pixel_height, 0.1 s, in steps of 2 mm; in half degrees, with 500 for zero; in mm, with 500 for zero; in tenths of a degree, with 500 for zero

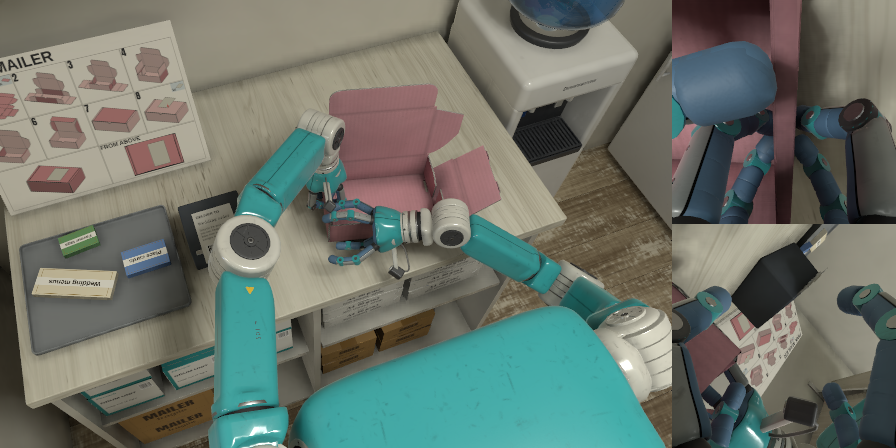R 22 951 566, -97 24 4, -24 -97 -3, 92, tips 0 -53 123, 53 0 123, 0 53 123, -53 0 123. L 5 1007 680, 6 100 1, -60 5 -80, 11, tips 0 15 120, 9 0 119, 0 -9 119, -16 0 120. Base. Camera 1901, 2 85 52, 100 -2 0

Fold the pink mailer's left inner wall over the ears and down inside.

R335232475500500500501t500500500i500500500m500500500r500500499 L326199446500500500489t499488493i483500489m496518487r527500480 B500500500
